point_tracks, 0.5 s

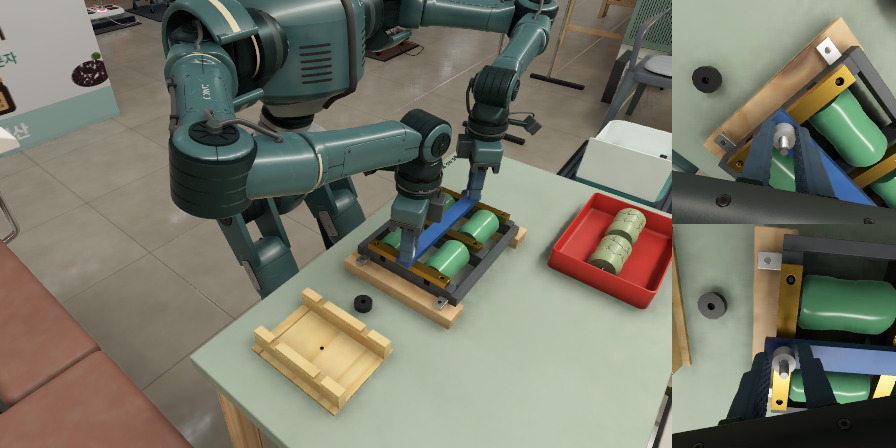R 122 41 768, 1 78 62, 38 -58 72, 27. L 268 -66 900, 1 78 62, -10 62 -78, 19. Base. Camera 600, -1 -78 -62
0: (415.7, 187.9, 0.693)
1: (404.5, 256.7, 0.751)
2: (412.1, 239.4, 0.784)
10: (484.5, 133.5, 0.825)
11: (474.0, 194.8, 0.885)
12: (471.4, 183.6, 0.915)
base: (0.000, 0.000, 0.000)

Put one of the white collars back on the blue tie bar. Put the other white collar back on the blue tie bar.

0: (417.3, 175.9, 0.680)
1: (404.1, 250.3, 0.731)
2: (414.7, 226.5, 0.778)
10: (487.0, 122.2, 0.811)
11: (477.1, 189.1, 0.861)
12: (472.6, 170.7, 0.911)
